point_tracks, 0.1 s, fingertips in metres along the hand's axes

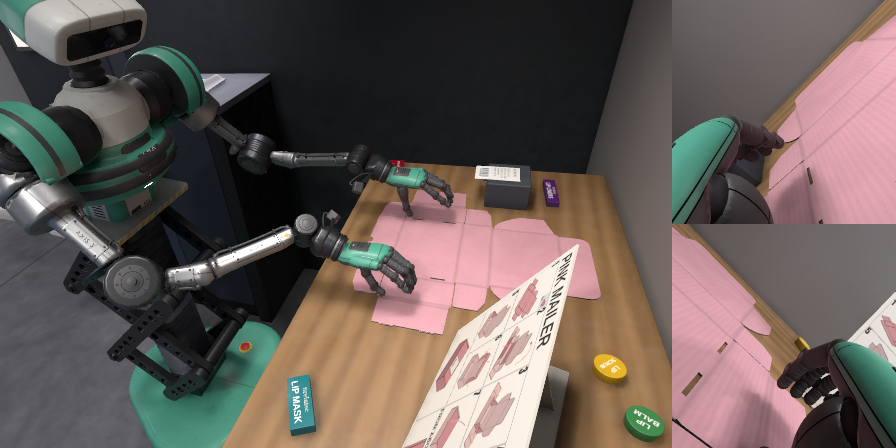R 123 131 877, 50 82 27, 81 -34 -47, 55, tips 15 14 124, 21 83 126, 4 83 125, -12 83 122, -28 86 110. L 241 -43 1094, 56 72 41, -75 23 62, 96, tips 14 9 123, 21 -104 125, 4 -106 125, -13 -107 122, -28 -104 102. Base. Camera 649, -9 -82 -57
0: (366.0, 239.1, 0.845)
1: (378.4, 290.0, 0.895)
2: (409.4, 280.3, 0.860)
3 thumb: (0.015, 0.014, 0.124)
4 index: (0.021, 0.083, 0.126)
5 middle: (0.004, 0.083, 0.125)
6 ring: (-0.012, 0.083, 0.122)
7 little: (-0.028, 0.086, 0.110)
10: (404.3, 171.5, 1.045)
11: (407.7, 212.1, 1.130)
12: (447.0, 200.9, 1.058)
13 thumb: (0.014, 0.009, 0.123)
14 index: (0.021, -0.104, 0.125)
15 middle: (0.004, -0.106, 0.125)
16 ring: (-0.013, -0.107, 0.122)
17 little: (-0.028, -0.104, 0.102)
base: (0.000, 0.000, 0.000)

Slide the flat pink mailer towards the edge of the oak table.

0: (350.1, 241.8, 0.849)
1: (360.9, 293.0, 0.901)
2: (395.3, 282.4, 0.862)
3 thumb: (0.015, 0.004, 0.125)
10: (391.8, 174.9, 1.051)
11: (396.0, 215.1, 1.136)
12: (434.3, 204.1, 1.064)
13 thumb: (0.017, 0.015, 0.121)
14 index: (0.021, -0.106, 0.124)
